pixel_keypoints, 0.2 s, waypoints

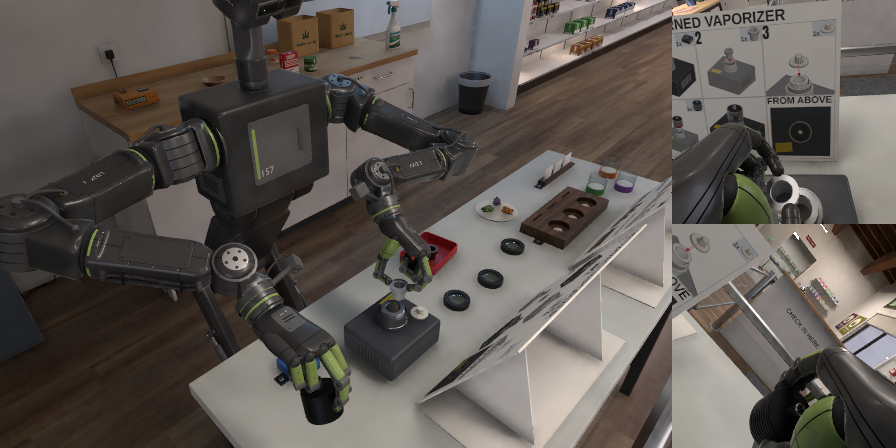R -18 242 665, 25 96 15, 74 -9 -67, 46, tips 14 15 124, 23 75 126, 7 77 126, -10 43 56, -22 42 51. L 119 124 880, -19 98 11, -89 -22 39, 18, tips 17 -22 108, 17 -66 109, 6 -45 62, -10 -43 56, -22 -42 50. Base. Camera 734, -3 -84 -55

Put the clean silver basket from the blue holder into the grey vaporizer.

R465634500475748493500756508t502528494i498488498m500485496r500500500l500500500 L574505498555595495567600502t499497497i502509496m500500500r500500500l501501501 B500500500
